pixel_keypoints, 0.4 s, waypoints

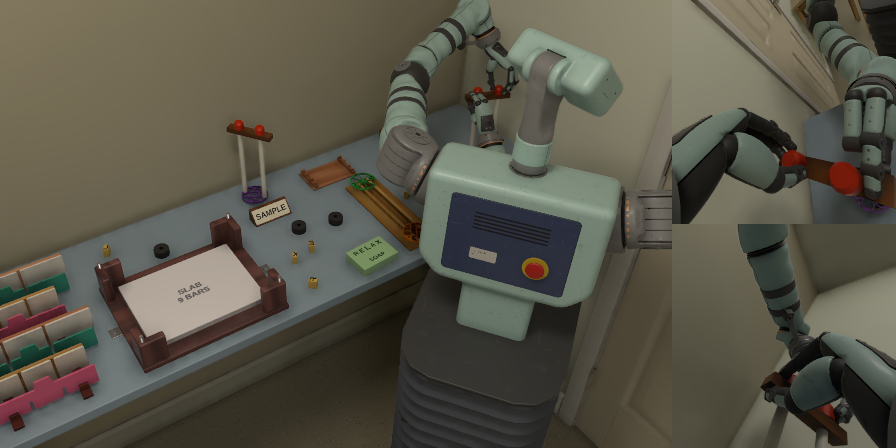R 344 -320 1921, -22 -64 73, 0 -75 -66, 2, tips 13 29 104, 13 48 106, 6 38 52. L 414 -346 1917, -1 75 66, -86 -34 38, 17, tips 16 -24 104, 20 -54 105, 6 -54 105. Base. Camera 1221, 0 -75 -66

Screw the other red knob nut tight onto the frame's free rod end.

R649350500632315499633309502t506530485i508465478m500500500 L667231500652298493668294506t501504500i500494500m500495500 B500500500
